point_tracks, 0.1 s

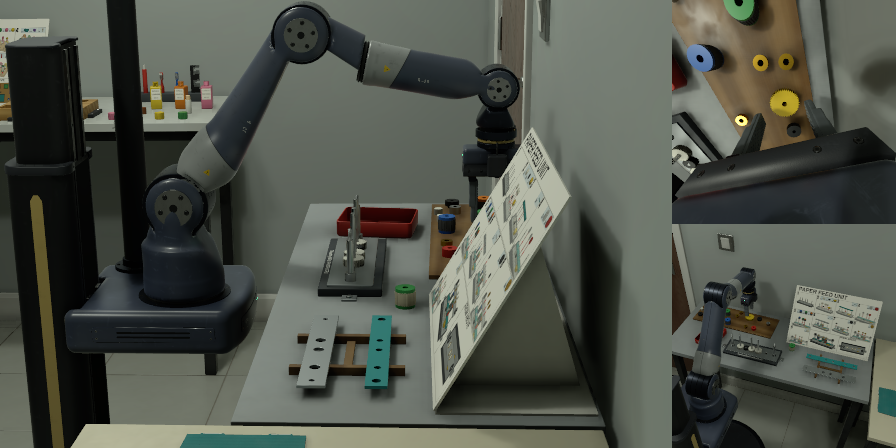R 274 -16 1939, 2 96 27, 100 0 -7, 59. Base. Camera 570, -2 -96 -27
0: (494.9, 145.9, 1.907)
1: (470.6, 213.9, 1.942)
2: (516.4, 214.0, 1.936)
base: (0.000, 0.000, 0.000)

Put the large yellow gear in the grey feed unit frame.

0: (494.7, 150.0, 1.907)
1: (470.4, 217.9, 1.942)
2: (516.2, 218.0, 1.936)
